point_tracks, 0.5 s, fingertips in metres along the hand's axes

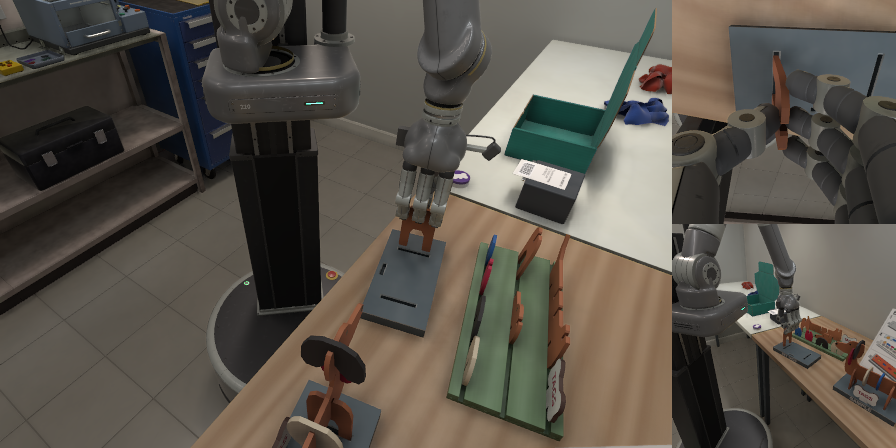R 159 -26 749, -5 81 58, -35 53 -77, 1, tips 0 -14 176, 30 10 178, 0 10 178, -30 10 178. Base. Camera 1465, 1 -75 -66
0: (432.8, 150.1, 0.679)
1: (421.6, 206.5, 0.757)
2: (419.6, 212.1, 0.741)
3 thumb: (0.000, -0.014, 0.176)
4 index: (0.030, 0.010, 0.178)
5 middle: (0.000, 0.010, 0.178)
6 ring: (-0.030, 0.010, 0.178)
base: (0.000, 0.000, 0.000)

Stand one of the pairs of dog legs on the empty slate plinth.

0: (431.2, 159.0, 0.691)
1: (420.5, 214.3, 0.767)
2: (418.7, 219.7, 0.751)
3 thumb: (0.000, -0.003, 0.171)
4 index: (0.030, 0.004, 0.176)
5 middle: (0.000, 0.005, 0.176)
6 ring: (-0.030, 0.005, 0.176)
